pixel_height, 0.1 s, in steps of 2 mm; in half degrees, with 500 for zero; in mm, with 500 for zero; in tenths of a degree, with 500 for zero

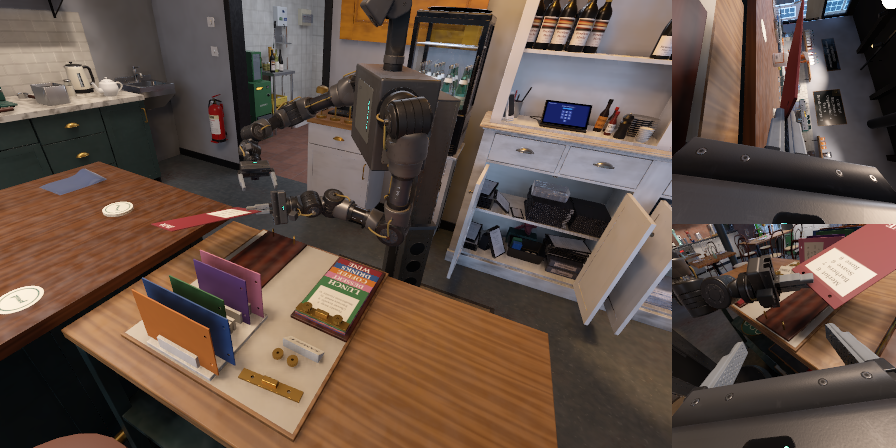R -259 542 1128, 35 35 -87, -92 -4 -39, 110. L -254 546 945, -96 2 -27, -11 -94 31, 2. Base. Camera 1546, 3 52 85, 100 -6 0

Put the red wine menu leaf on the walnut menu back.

R259185502 L264211493515488505498 B500500500
